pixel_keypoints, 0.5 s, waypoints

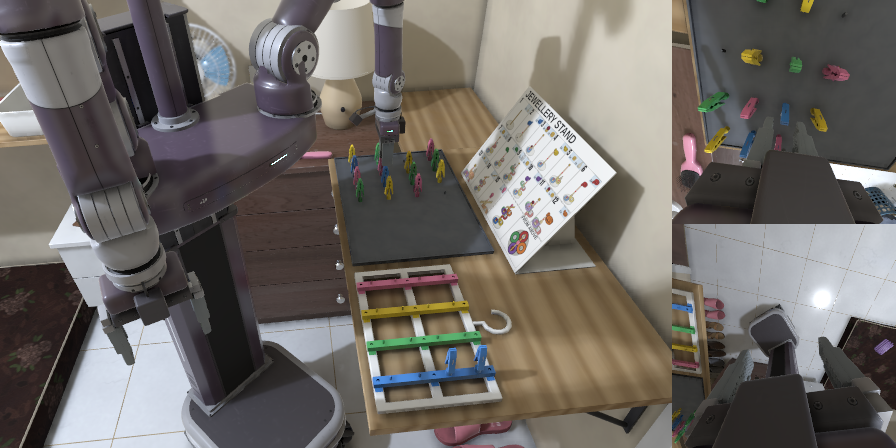R -234 155 660, 4 78 63, -88 32 -34, 94. L 138 -184 1321, 3 77 64, 9 63 -77, 30. Base. Camera 802, -3 -77 -63

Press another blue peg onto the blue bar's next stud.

R305574500 L550354512550420512546405511 B500500500
